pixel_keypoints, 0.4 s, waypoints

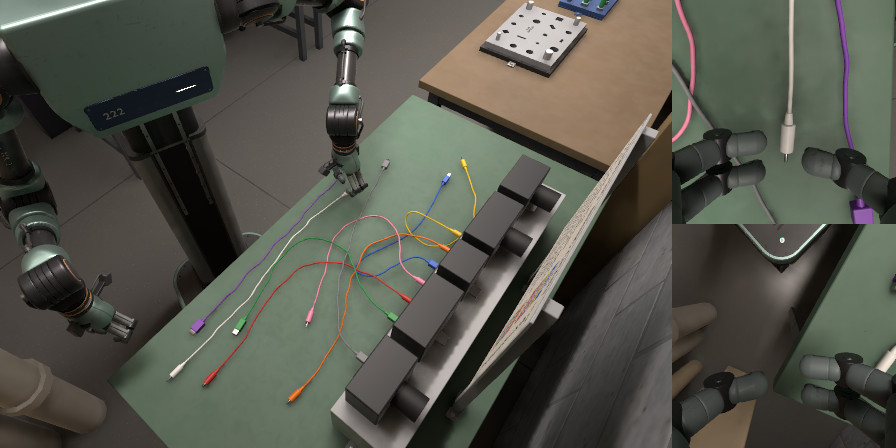R -470 231 904, 1 57 82, 99 12 -10, 21, tips 0 -20 130, 12 18 130, -12 19 131. L 31 -103 1188, 7 59 81, -62 -61 50, 23, tips 0 21 129, 12 -19 131, -12 -20 131. Base. Camera 954, -2 -57 -82

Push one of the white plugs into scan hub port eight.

R249629500268660500286664500t500500500i500500500m500500500 L507401504505441502513452506t500498500i500502500m500502500
